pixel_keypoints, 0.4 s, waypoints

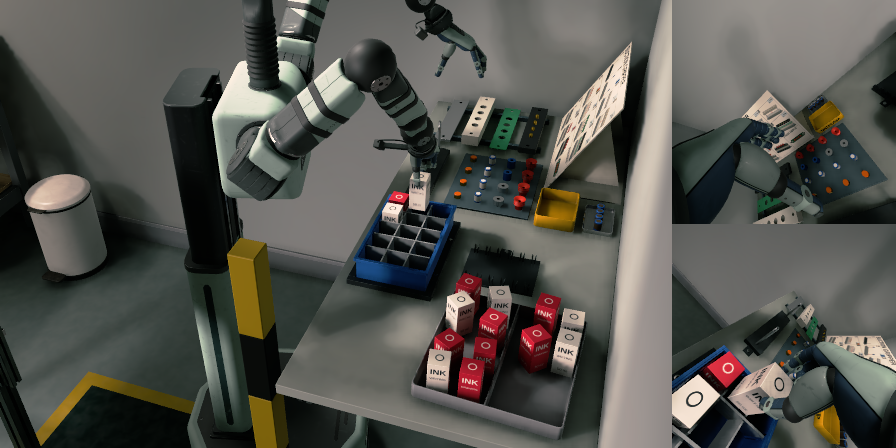R 196 -110 1723, 3 82 58, 36 -55 76, 22, tips 13 15 104, 13 62 105, 5 38 53, -8 36 47. L 289 -353 1730, 3 81 58, -99 -3 10, 81, tips 13 10 103, 18 -89 104, 3 -89 105, -11 -90 102. Base. Camera 1076, -3 -81 -58

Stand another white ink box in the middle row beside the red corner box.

R584362501581434505584426498t501517496i501484496m500500500r500499501 L625199500 B500500500
